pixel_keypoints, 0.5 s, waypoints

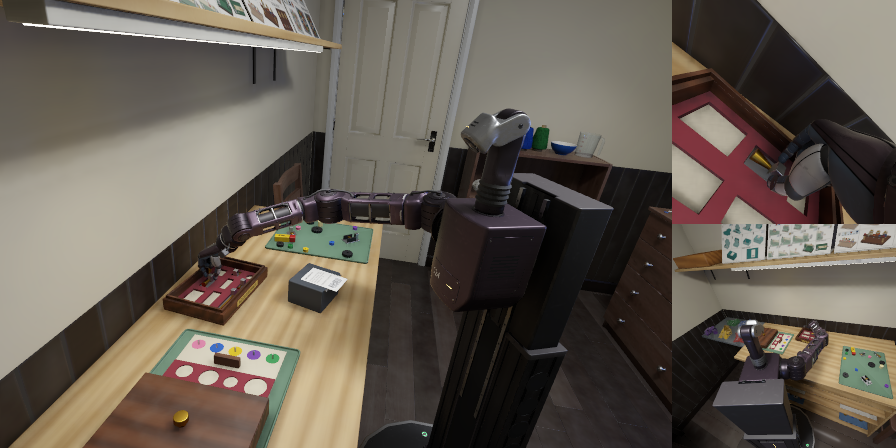R -378 153 1145, -10 90 42, -95 -21 23, 9, tips 13 23 105, 13 55 105, 5 35 59, -8 34 53, -18 32 48. Base. Camera 669, 8 -91 -41

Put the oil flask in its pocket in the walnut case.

R372502484379558484368554486t500500500i500501501m500501502r500500501l500500502
